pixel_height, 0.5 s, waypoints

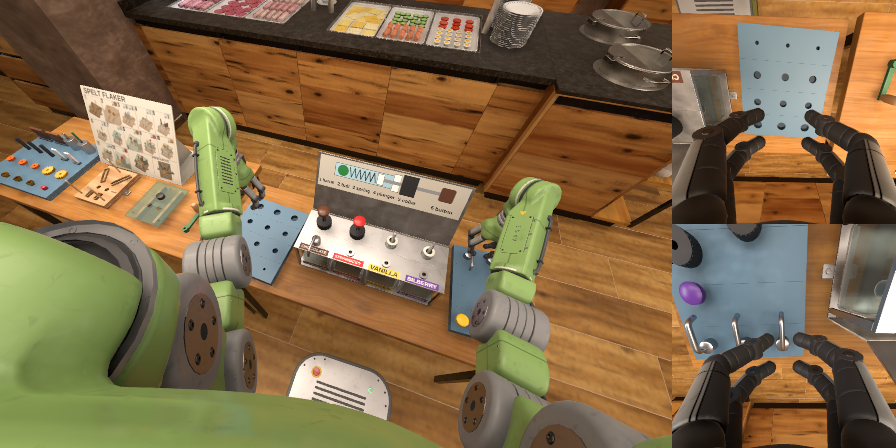R 446 703 364, -1 100 0, -96 -1 29, 20, tips 18 -18 146, 18 18 147, -18 18 146, -18 -18 146. L -269 602 481, 0 100 0, -95 0 32, 44, tips 18 30 146, 18 -30 147, -18 -30 147, -18 30 147. Base. Camera 832, 0 84 55, 100 0 0

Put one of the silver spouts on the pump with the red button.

R478252105501500499499t500500500i500500500m500500500r500500500 L246198230t500500500i500500500m500500500r500500500 B500500500
